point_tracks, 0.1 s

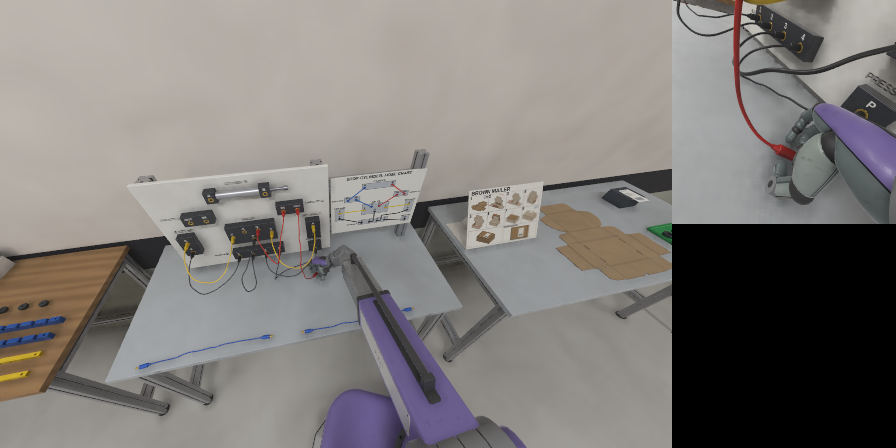R -99 246 1062, -23 84 49, -74 -48 48, 12, tips 17 26 104, 17 70 105, 6 36 87, -9 31 78, -19 32 70. Base. Camera 920, 0 -72 -70
0: (318.9, 255.4, 1.004)
1: (316.5, 276.9, 1.055)
2: (311.8, 272.9, 1.070)
3: (0.017, 0.026, 0.104)
4: (0.017, 0.070, 0.105)
5: (0.006, 0.036, 0.087)
6: (-0.009, 0.031, 0.078)
7: (-0.019, 0.032, 0.070)
base: (0.000, 0.000, 0.000)

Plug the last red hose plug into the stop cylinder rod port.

0: (319.0, 255.8, 1.006)
1: (316.6, 277.3, 1.057)
2: (311.9, 273.3, 1.072)
5: (0.006, 0.036, 0.086)
6: (-0.009, 0.031, 0.077)
7: (-0.018, 0.033, 0.070)
